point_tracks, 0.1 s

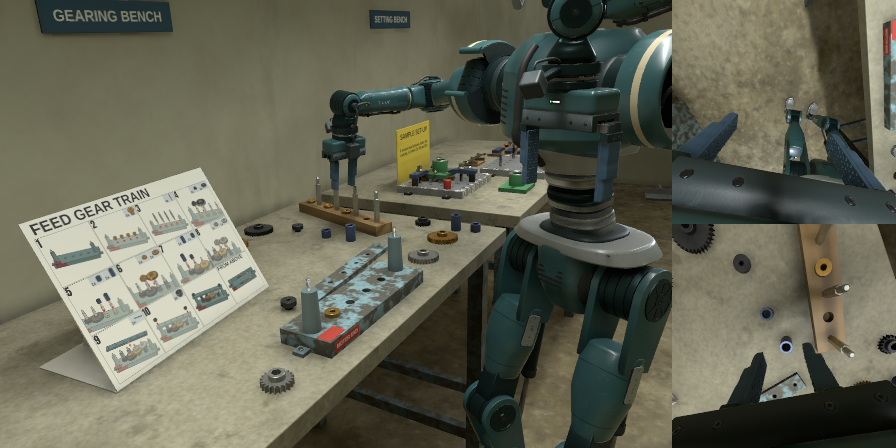R 19 -108 1452, -2 92 39, 77 -24 59, 46. L 299 -54 720, 6 95 30, -44 -25 86, 110. Base. Camera 492, -6 -95 -30
0: (343.3, 137.5, 1.405)
1: (332.6, 184.5, 1.432)
2: (351.6, 179.8, 1.471)
10: (569.1, 87.8, 0.684)
11: (526.1, 173.2, 0.776)
12: (605.7, 191.5, 0.664)
base: (0.000, 0.000, 0.000)

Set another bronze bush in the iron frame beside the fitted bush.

0: (343.3, 132.2, 1.453)
1: (333.0, 177.5, 1.485)
2: (352.5, 173.1, 1.519)
10: (569.1, 88.1, 0.684)
11: (526.2, 173.6, 0.776)
12: (605.7, 191.8, 0.664)
